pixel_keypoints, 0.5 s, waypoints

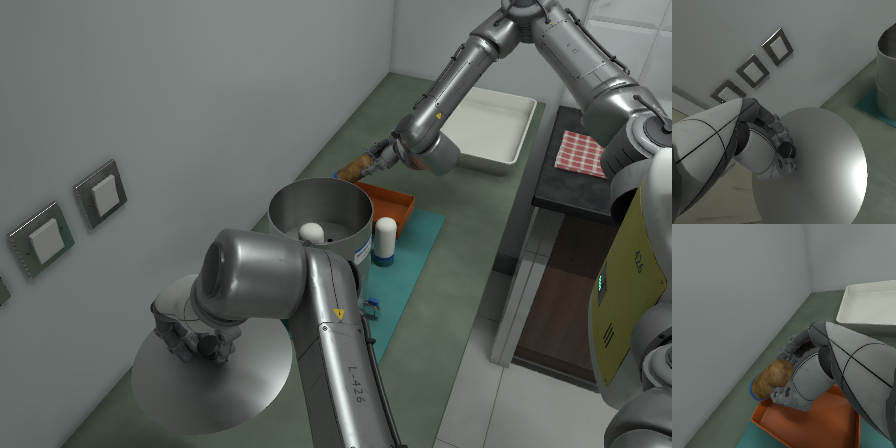R 76 -146 1319, -74 40 54, 22 -62 75, 40, tips 14 23 134, 26 79 136, 7 78 135, -11 47 60. L -159 152 675, -1 76 65, 83 37 -42, 22, tips 15 -30 134, 25 -69 135, 7 -68 136, -11 -63 131. Base. Camera 1775, 1 -76 -65

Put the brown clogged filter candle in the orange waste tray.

R570388511528427514531412505t503535489i497480495m500484494r500500500 L357580498381687503365672494t498482495i498512496m500507497r500499500 B500500500
